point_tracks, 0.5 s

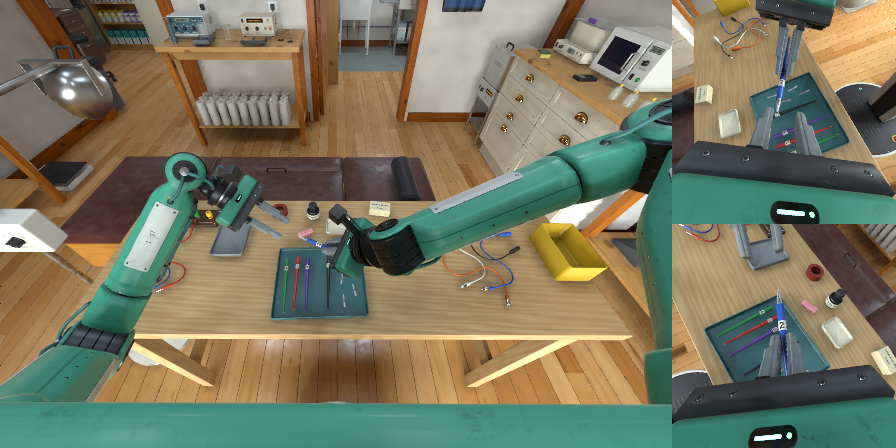R -15 54 593, -54 8 84, 40 -85 34, 8. L -127 6 584, 76 52 39, -40 85 -34, 28. Camera 659, 0 -66 -75
0: (361.2, 246.3, 0.492)
1: (325.9, 252.1, 0.588)
2: (331.0, 241.1, 0.598)
10: (229.7, 196.2, 0.537)
11: (273.7, 234.9, 0.575)
12: (283.8, 216.8, 0.592)

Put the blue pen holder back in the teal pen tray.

0: (361.3, 246.5, 0.491)
1: (326.7, 250.6, 0.588)
2: (330.3, 242.9, 0.595)
10: (248.8, 203.9, 0.555)
11: (290.0, 241.3, 0.593)
12: (299.5, 223.5, 0.609)
